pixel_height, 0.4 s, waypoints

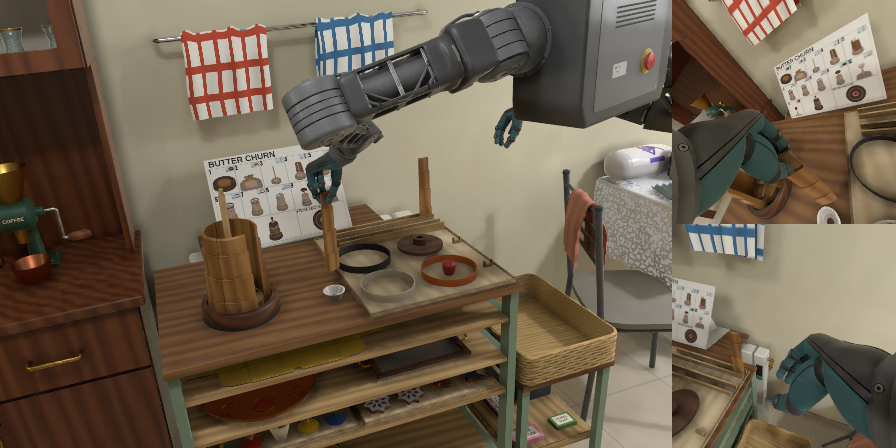R 455 478 1684, -40 91 -12, -29 0 96, 24, tips 15 28 124, 24 66 125, 6 66 126, -10 41 66. L -65 494 1364, -8 99 6, 80 10 -59, 3, tips 15 -38 124, 24 -54 126, 7 -56 125, -10 -43 56. Base. Camera 749, -3 38 92, 100 8 0

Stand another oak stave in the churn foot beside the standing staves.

R503141271500500500501i500500500r500500500 L272220250501477502497t503482493i497510496m499508496r500500500 B500500500
